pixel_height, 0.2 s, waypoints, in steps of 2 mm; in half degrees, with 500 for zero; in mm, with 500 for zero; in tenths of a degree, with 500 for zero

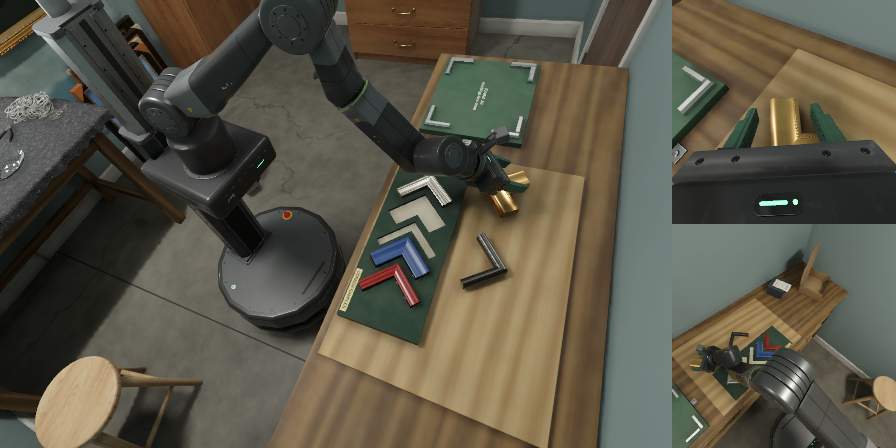R 270 699 528, 76 62 18, 23 0 -97, 67. Base. Camera 1599, -16 83 53, 98 19 0

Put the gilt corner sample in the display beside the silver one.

R510178444500500500500 B500500500
